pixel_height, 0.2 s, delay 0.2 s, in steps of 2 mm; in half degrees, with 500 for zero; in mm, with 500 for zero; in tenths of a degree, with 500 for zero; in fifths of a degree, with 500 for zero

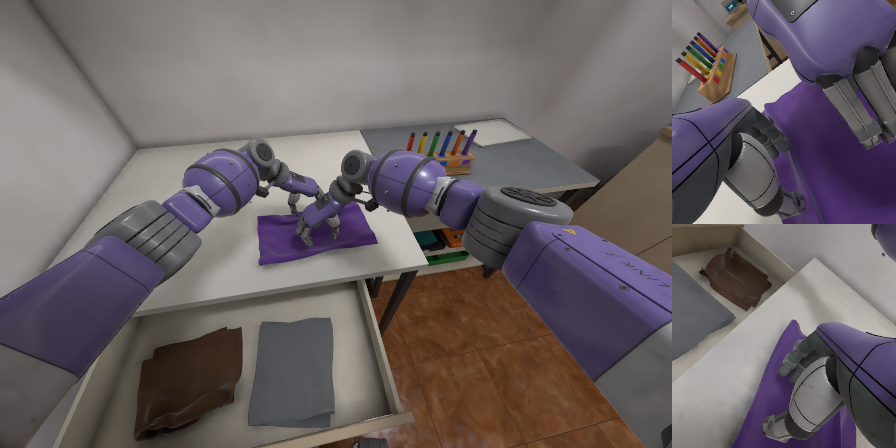R -39 484 373, 1 100 0, -97 1 -26, 50, tips 15 15 125, 21 79 126, 4 79 125, -12 80 122. L -86 485 479, -1 100 3, -96 0 -27, 50, tips 15 -14 124, 21 -79 126, 4 -80 125, -12 -80 122. Base. Head 0 49. Camera 1331, 0 75 66, 100 0 0

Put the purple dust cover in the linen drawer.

R318243412501500500499t500500500i500500500m500500500r500501500 L310214412501501500500t499500500i500500500m500501500r500500500 B500500500
